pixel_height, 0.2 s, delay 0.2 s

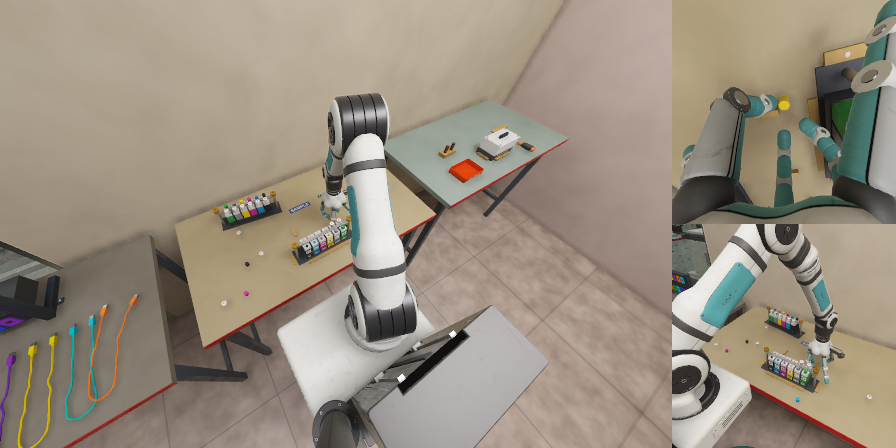R -9 808 629, 0 100 0, -60 0 -80, 37, tips 0 -26 147, 111 -36 131, 16 22 147, -16 22 147, -112 -36 130. Base. Camera 861, 0 82 58, 100 0 0

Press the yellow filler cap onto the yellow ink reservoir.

R333216028500500500484t500508500i502499498m495494500r505492500l500500500 B500500500
